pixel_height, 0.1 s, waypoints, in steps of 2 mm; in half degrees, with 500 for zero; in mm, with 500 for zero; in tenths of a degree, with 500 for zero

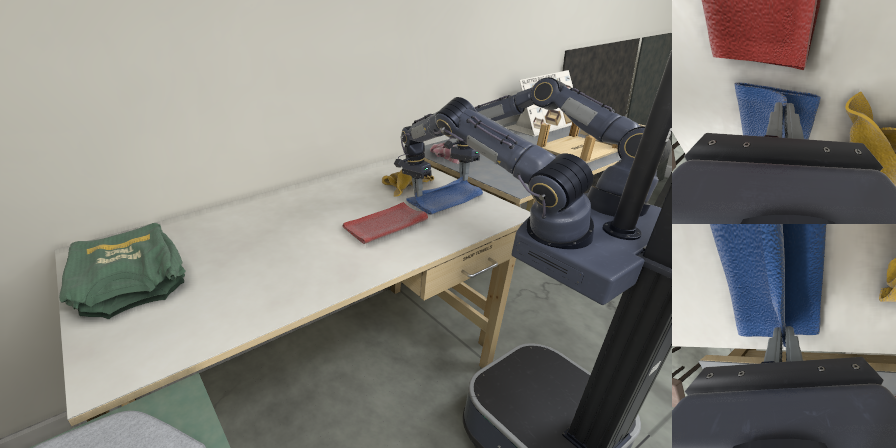R 502 713 1588, 4 99 -16, -54 16 83, 5. L 294 713 1453, 13 99 -10, -54 15 83, 4. Base. Camera 1589, -1 50 87, 100 3 0

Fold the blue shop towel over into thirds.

R461179430498500499501 L416195429498500499496 B500500500
